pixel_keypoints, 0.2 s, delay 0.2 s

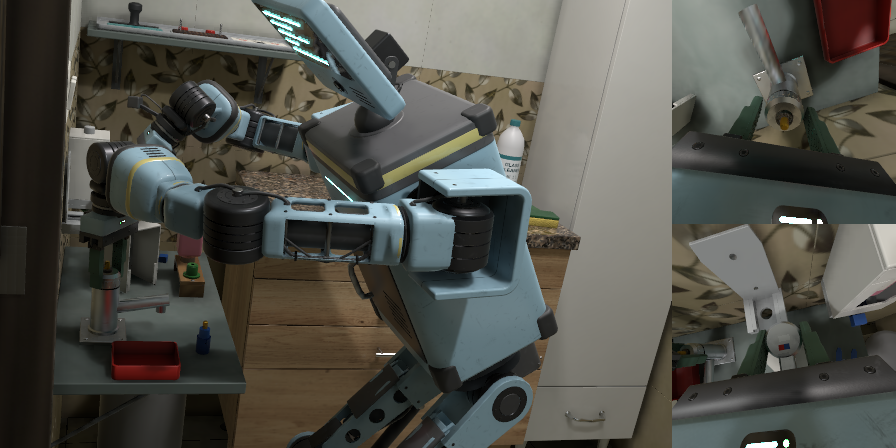R -432 -91 1622, -70 71 6, -26 -33 91, 41. L -405 91 1428, -14 95 29, -31 24 -92, 55. Base. Camera 1441, 14 -94 -30

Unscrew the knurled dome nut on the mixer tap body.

R327367500286437503286426497 L276480500261582506282568494
